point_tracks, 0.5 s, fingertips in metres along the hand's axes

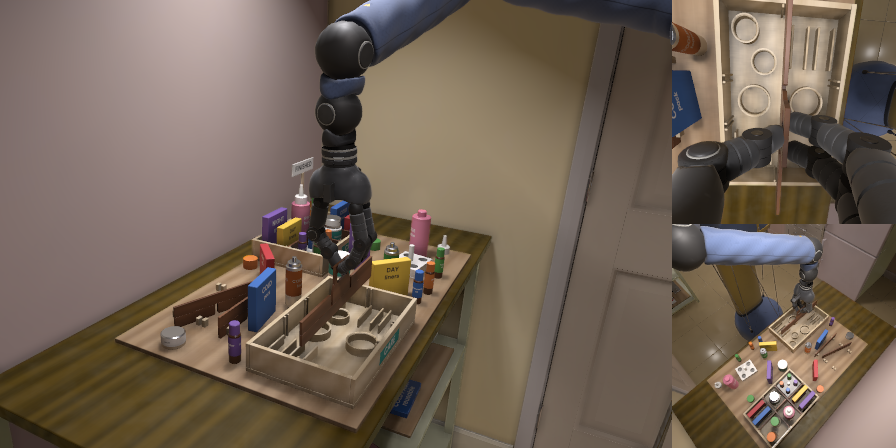R 8 64 954, 2 94 34, 90 14 -42, 0, tips 0 -9 176, 15 11 177, -15 11 177. Base. Camera 568, 5 -94 -34
0: (338.8, 194.6, 0.914)
1: (334.7, 257.6, 0.959)
2: (344.7, 259.4, 0.950)
3 thumb: (0.000, -0.009, 0.176)
4 index: (0.015, 0.011, 0.177)
5 middle: (-0.015, 0.011, 0.177)
base: (0.000, 0.000, 0.000)

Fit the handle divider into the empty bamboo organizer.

0: (339.3, 200.4, 0.917)
1: (335.4, 263.0, 0.961)
2: (345.4, 264.8, 0.953)
3 thumb: (0.000, 0.025, 0.154)
4 index: (0.015, -0.015, 0.163)
5 middle: (-0.015, -0.015, 0.163)
